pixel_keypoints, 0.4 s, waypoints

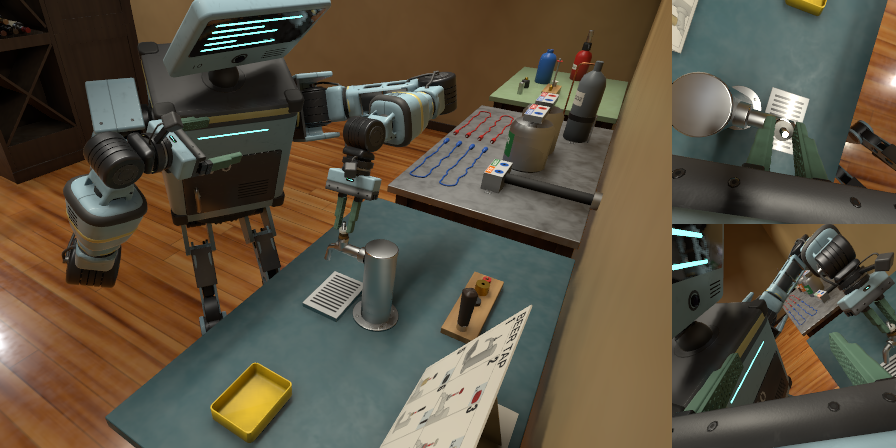R -230 -164 877, 62 -29 73, 66 70 -28, 97. L 19 4 1014, -20 96 21, -89 -27 37, 21. Base. Camera 1533, 2 -84 -54

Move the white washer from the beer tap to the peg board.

R374382531418383529428414542 L529404478512481477524487480 B500500500
